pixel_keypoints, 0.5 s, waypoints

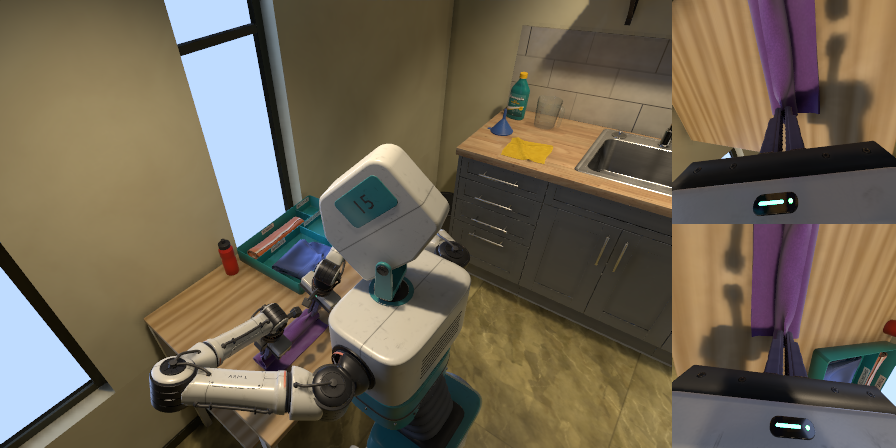R -78 293 1365, -20 60 78, -73 -62 29, 4. L -215 397 1249, -21 60 78, 73 63 -28, 6. Base. Camera 1132, -7 -78 -62

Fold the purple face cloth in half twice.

R490622505483643509480639506 L442688506438710508431698508 B500500500
